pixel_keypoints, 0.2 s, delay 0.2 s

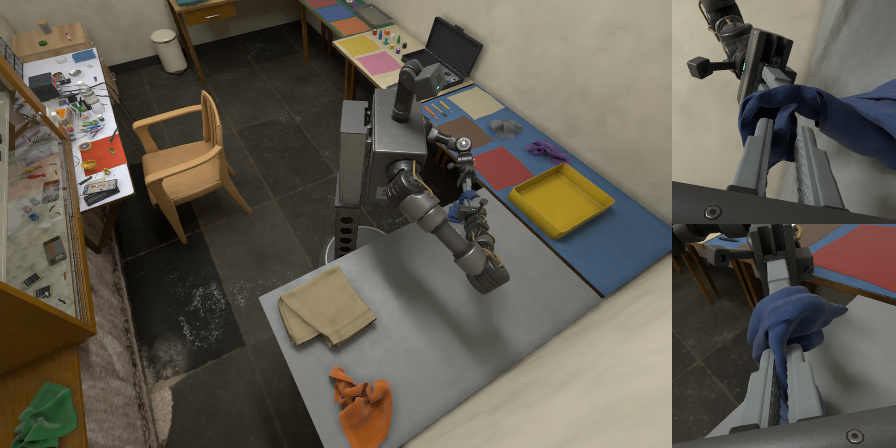R 599 -98 1473, 16 -55 82, 98 15 -9, 7. L 616 -152 1514, -17 80 -58, -7 58 81, 19. Base. Camera 2038, 1 -56 -83

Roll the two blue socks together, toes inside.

R638485484631464484634464485 L630414512630445512633436513 B500500500
